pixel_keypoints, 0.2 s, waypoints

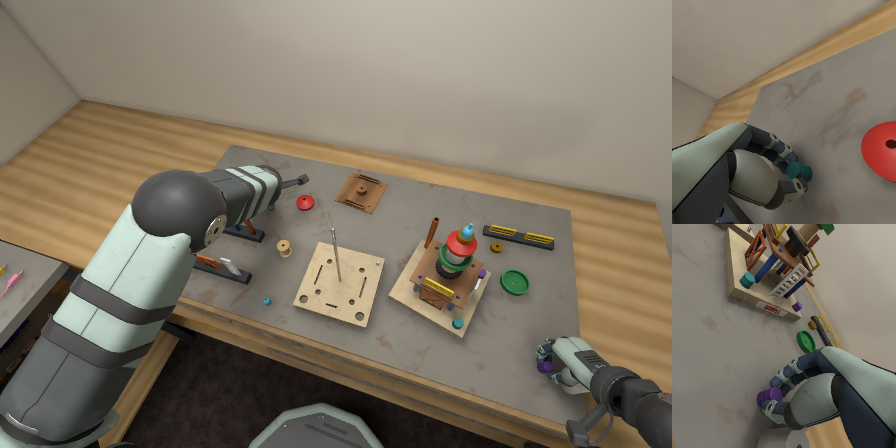R 382 254 564, 7 55 83, -11 -82 56, 13, tips 13 25 105, 20 51 105, 5 51 105, -8 34 56. L -176 -55 818, 7 55 83, 59 65 -48, 15, tips 13 -23 104, 20 -51 105, 5 -49 105, -9 -34 56. Base. Camera 675, -7 -55 -83

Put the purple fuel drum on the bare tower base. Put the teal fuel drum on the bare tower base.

R750688500713718507708701494t501514496i499495498m500496498r500500497 L419420500434472502430462498t500500500i500500500m500505500r500500500
